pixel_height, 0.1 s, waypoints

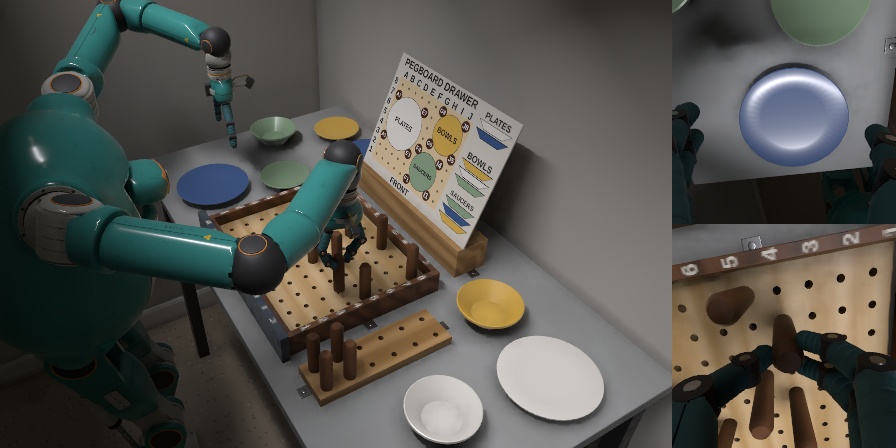R -6 852 959, -4 100 -5, -92 -5 -38, 15, tips 0 -16 145, 12 17 146, -12 16 146. L -297 808 1425, 0 100 0, 32 0 -95, 126, tips 0 75 145, 12 -74 147, -12 -74 147. Base. Camera 974, -1 62 78, 100 2 0

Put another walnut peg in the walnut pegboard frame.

R339260114501500500486t500517492i500485494m500486495 L227127166500500500500 B500500500
